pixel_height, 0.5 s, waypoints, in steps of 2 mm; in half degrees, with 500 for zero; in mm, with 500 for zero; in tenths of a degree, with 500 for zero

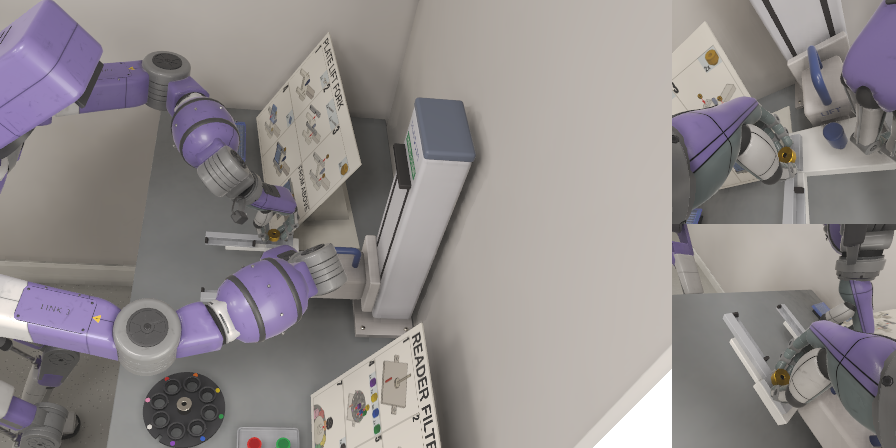R 38 1122 780, -1 100 1, -50 -1 86, 19, tips 16 29 124, 23 64 125, 6 63 124, -10 41 65. L 32 1120 919, 1 100 -1, -91 1 -41, 21, tips 14 -28 124, 24 -65 125, 6 -63 125, -10 -40 66. Base. Camera 2026, 10 76 65, 99 -14 0

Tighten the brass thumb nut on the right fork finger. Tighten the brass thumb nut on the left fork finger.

R273290452498589500482t502527489i498486496m499489496r500500494 L273232453501590501480t503469488i498515496m500514493r500500495 B500500500
